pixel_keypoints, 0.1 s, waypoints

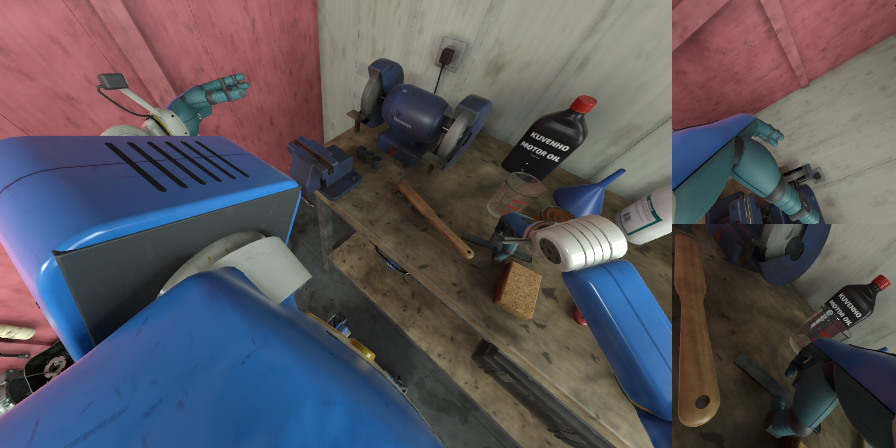R 391 50 554, 0 55 84, 42 -76 49, 20, tips 17 23 107, 17 71 108, 7 43 74. L -189 -270 439, 93 -35 5, 29 65 -71, 96, tips 15 12 123, 21 -106 124, 4 -106 125. Base. Head 46 57. Camera 1381, 0 -54 -84

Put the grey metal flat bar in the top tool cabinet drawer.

R692489496656543493658519500t500498499i500502500m500499499 L345324498403304498404285498 B500500500
